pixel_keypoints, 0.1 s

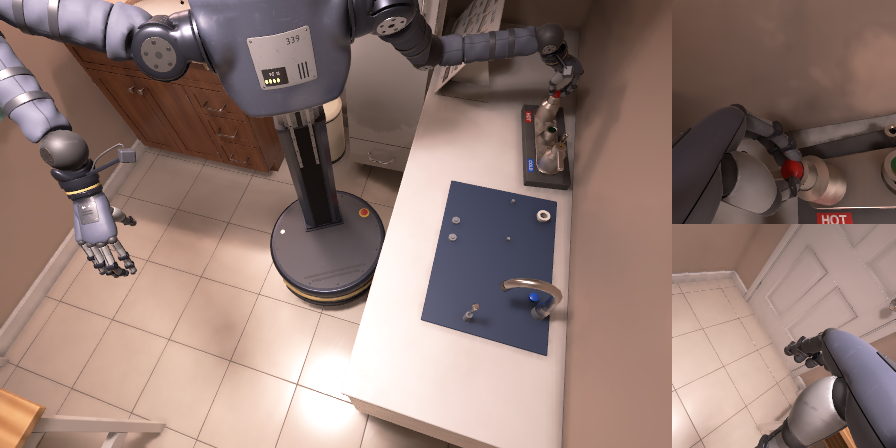R -438 45 808, 9 48 87, 21 85 -49, 96, tips 15 -12 123, 21 106 124, 4 106 125, -13 107 122, -28 104 102. L 676 -403 1156, 9 45 89, -98 20 0, 12, tips 14 -32 124, 28 -58 125, 10 -62 125, -10 -43 57, -22 -41 52. Base. Camera 1011, -8 -48 -87

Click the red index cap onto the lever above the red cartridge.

R260488498297496499294567498t500500500 L734262515713310514719308514t506460479i493517492m495519490r500499499l500500499 B500500500
